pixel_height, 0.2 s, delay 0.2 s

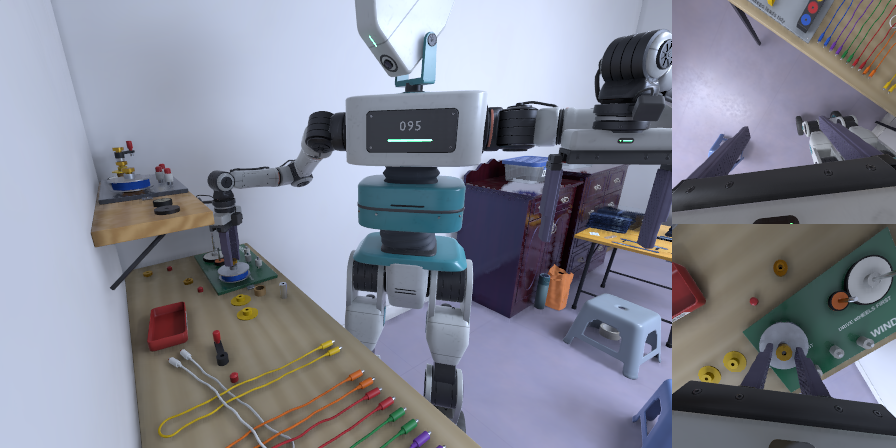R -352 436 969, 0 100 0, 17 0 99, 41. L 412 197 490, 0 100 0, -96 0 28, 128. Base. Camera 515, -1 32 95, 100 3 0

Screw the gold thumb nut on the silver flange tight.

R231258080500499500478 L593235318 B500500500
